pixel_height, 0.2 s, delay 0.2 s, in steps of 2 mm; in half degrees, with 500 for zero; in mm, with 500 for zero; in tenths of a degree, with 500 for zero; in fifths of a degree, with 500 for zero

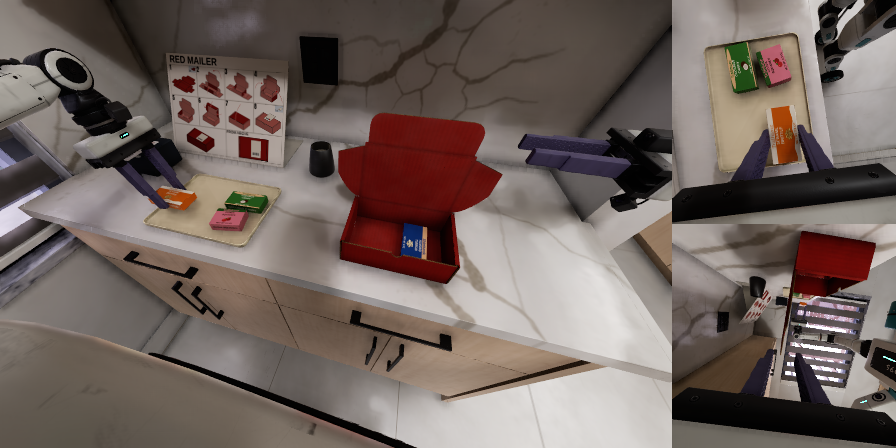R 327 191 341, -96 0 27, -27 0 -96, 39. L -406 361 422, 20 98 -5, -26 1 -97, 49. Base. Head 16 48. Camera 1347, 0 74 67, 100 0 0

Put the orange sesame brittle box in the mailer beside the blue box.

R533148578 L171192498500496500490 B500500500
